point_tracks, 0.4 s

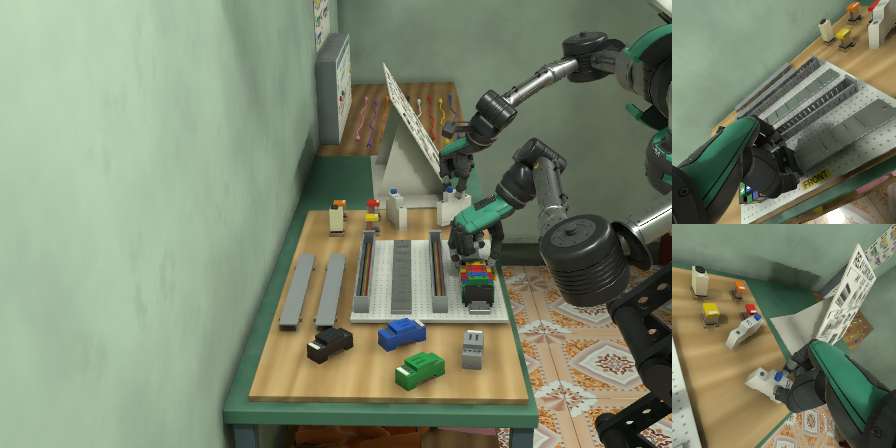R 253 -69 1670, 4 92 38, -51 -31 80, 3, tips 15 35 124, 15 62 125, 7 45 63, -10 42 56, -22 41 51. L 247 67 1410, 3 92 38, 100 0 -9, 26, tips 15 -18 124, 15 -73 125, 6 -45 62, -10 -43 56, -22 -42 51. Base. Camera 664, -5 -93 -38
0: (454.6, 135.9, 1.625)
1: (457.2, 191.9, 1.661)
2: (450.3, 188.9, 1.679)
3: (0.015, 0.035, 0.124)
4: (0.015, 0.062, 0.125)
5: (0.007, 0.045, 0.063)
6: (-0.010, 0.042, 0.056)
7: (-0.022, 0.041, 0.051)
10: (475.1, 197.9, 1.365)
11: (485.5, 260.6, 1.408)
12: (459.6, 260.4, 1.412)
13: (0.015, -0.018, 0.124)
14: (0.015, -0.073, 0.125)
15: (0.006, -0.045, 0.062)
16: (-0.010, -0.043, 0.056)
17: (-0.022, -0.042, 0.051)
base: (0.000, 0.000, 0.000)

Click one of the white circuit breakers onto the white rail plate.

0: (456.1, 117.1, 1.589)
1: (459.1, 174.3, 1.628)
2: (451.1, 172.4, 1.641)
3: (0.017, 0.054, 0.116)
4: (0.018, 0.043, 0.118)
6: (-0.010, 0.043, 0.056)
7: (-0.021, 0.041, 0.050)
10: (474.9, 200.2, 1.366)
11: (481.0, 262.8, 1.410)
12: (463.8, 262.7, 1.412)
13: (0.017, -0.041, 0.119)
14: (0.018, -0.052, 0.120)
16: (-0.010, -0.044, 0.055)
17: (-0.021, -0.041, 0.051)
